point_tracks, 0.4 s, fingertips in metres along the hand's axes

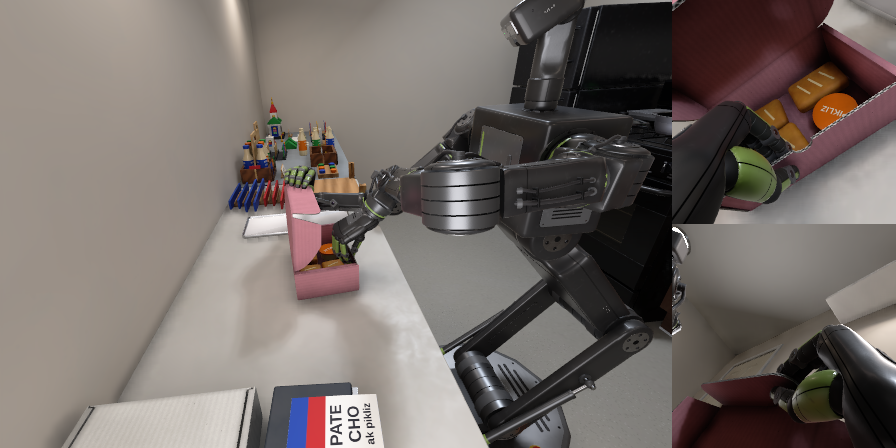R -87 -90 813, -8 39 -92, 19 -90 -40, 0, tips 16 43 123, 20 55 126, 4 55 126, -12 54 121, -28 53 109. L 32 76 804, 4 83 56, 99 -10 8, 0, tips 16 -40 124, 21 -52 125, 4 -51 125, -12 -50 121, -28 -48 109. Base. Camera 1312, -5 -90 -44
0: (308.4, 175.9, 0.923)
1: (300.6, 191.6, 0.817)
2: (301.7, 184.2, 0.809)
3 thumb: (0.016, 0.043, 0.123)
4 index: (0.020, 0.055, 0.126)
5 middle: (0.004, 0.055, 0.126)
6 ring: (-0.012, 0.054, 0.121)
7 little: (-0.028, 0.053, 0.109)
10: (347.0, 213.0, 0.737)
11: (351.6, 252.8, 0.805)
12: (343.8, 253.6, 0.803)
13 thumb: (0.016, -0.040, 0.124)
14 index: (0.021, -0.052, 0.125)
15 middle: (0.004, -0.051, 0.125)
16 ring: (-0.012, -0.050, 0.121)
17 little: (-0.028, -0.048, 0.109)
base: (0.000, 0.000, 0.000)

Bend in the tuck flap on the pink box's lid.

0: (310.1, 176.7, 0.924)
1: (302.5, 194.0, 0.819)
2: (303.5, 185.6, 0.810)
3 thumb: (0.016, 0.040, 0.124)
4 index: (0.021, 0.059, 0.126)
5 middle: (0.004, 0.059, 0.126)
6 ring: (-0.013, 0.058, 0.121)
7 little: (-0.028, 0.056, 0.109)
10: (347.0, 215.6, 0.739)
11: (351.9, 255.0, 0.807)
12: (344.1, 255.9, 0.805)
13 thumb: (0.017, -0.070, 0.109)
14 index: (0.020, -0.038, 0.119)
15 middle: (0.004, -0.043, 0.122)
16 ring: (-0.011, -0.045, 0.119)
17 little: (-0.028, -0.047, 0.108)
